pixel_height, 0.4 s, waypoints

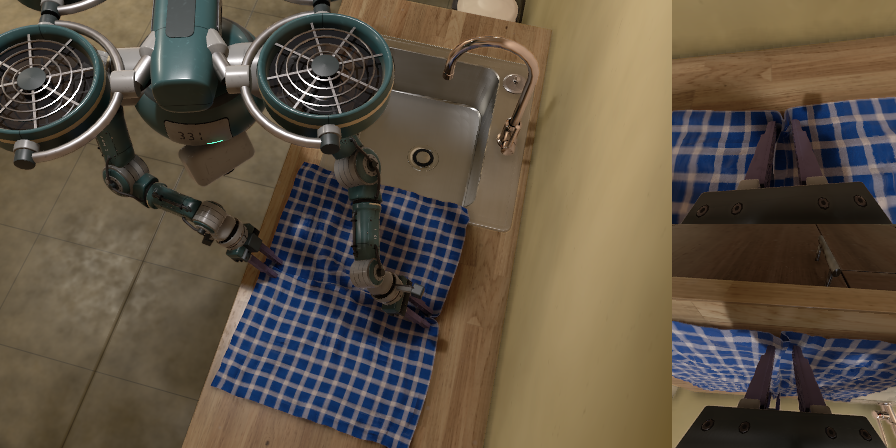R -148 1442 593, 55 82 -18, 30 0 95, 24. L 205 1442 468, 62 77 -17, -26 0 -96, 22. Camera 1458, 0 90 44, 100 0 0

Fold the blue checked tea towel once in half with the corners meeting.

R273266014500500500494 L424316013500500500496
